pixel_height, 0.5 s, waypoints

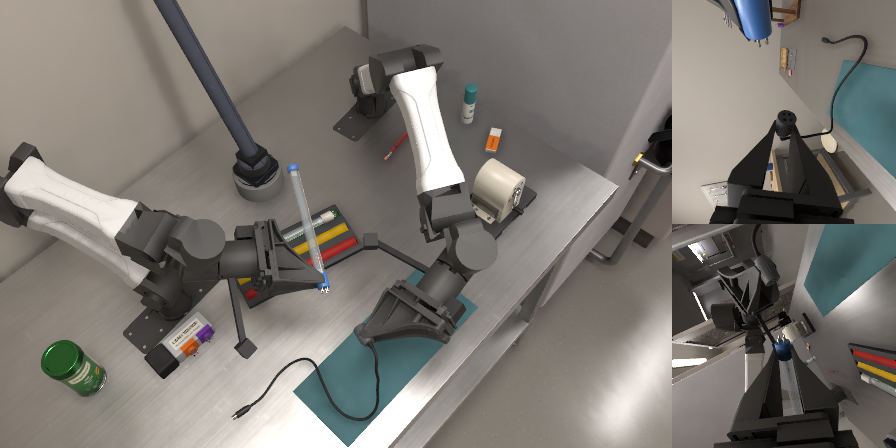R -95 804 413, 92 32 21, -35 93 11, 18. L -17 834 341, -64 23 -73, 26 96 7, 20. Camera 985, -7 84 54, 100 8 0

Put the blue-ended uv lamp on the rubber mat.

R325290184494479471496 L369332166503495528496
